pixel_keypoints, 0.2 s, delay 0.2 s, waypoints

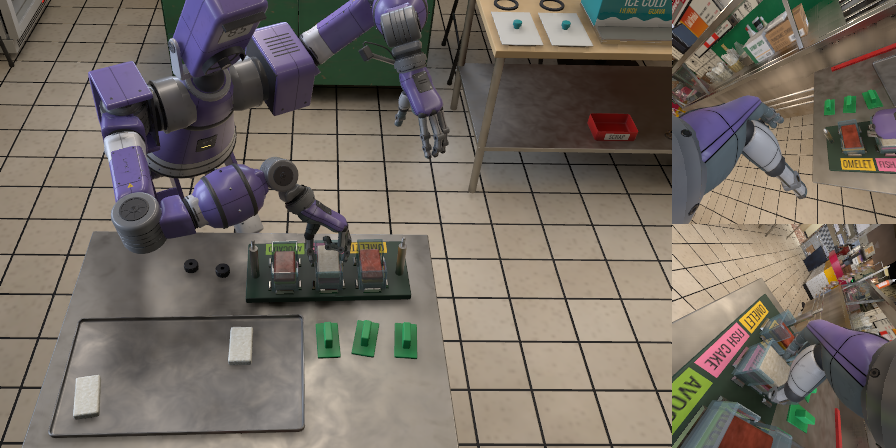R -16 70 1532, -1 92 39, 100 -1 6, 35, tips 15 12 125, 15 81 126, 6 44 74, -10 41 65. L 162 -180 1456, -3 71 70, -50 -62 61, 96, tips 15 12 123, 21 -106 124, 4 -106 125, -13 -107 122. Base. Camera 2019, 3 -71 -70

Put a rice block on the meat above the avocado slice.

R483451470468531471497530471t500499500i500501500m500500500r500500499 L583295500 B500500500
